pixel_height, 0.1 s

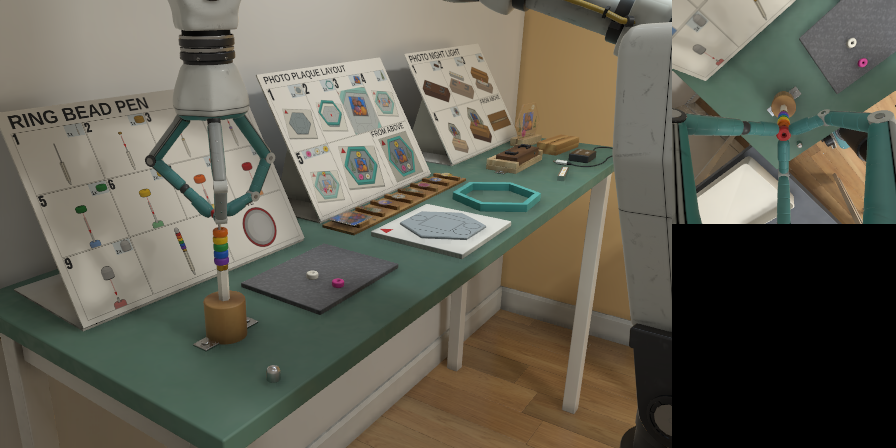R -141 274 734, 0 100 1, 96 0 -28, 13, tips 0 -13 166, 11 7 167, -11 6 167. Camera 410, 0 34 94, 100 0 0

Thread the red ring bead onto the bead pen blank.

R220244123500500500487t500503498i498498499m503499499
